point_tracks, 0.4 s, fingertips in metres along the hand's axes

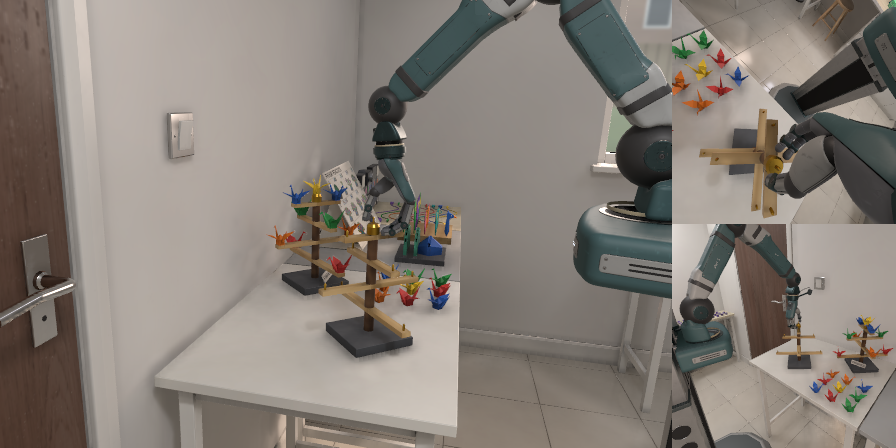R 85 -4 1068, -54 80 28, 82 57 -5, 33, tips 15 23 124, 24 71 125, 6 71 126. Base. Camera 506, 3 -97 -23
0: (409.5, 173.6, 1.034)
1: (365.7, 213.9, 1.069)
2: (386.6, 228.4, 1.067)
3 thumb: (0.015, 0.023, 0.124)
4 index: (0.024, 0.071, 0.125)
5 middle: (0.006, 0.071, 0.126)
base: (0.000, 0.000, 0.000)

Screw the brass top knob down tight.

0: (408.3, 170.4, 1.068)
1: (366.3, 211.8, 1.063)
2: (385.7, 225.0, 1.078)
3 thumb: (0.015, 0.022, 0.124)
4 index: (0.023, 0.070, 0.125)
5 middle: (0.006, 0.070, 0.126)
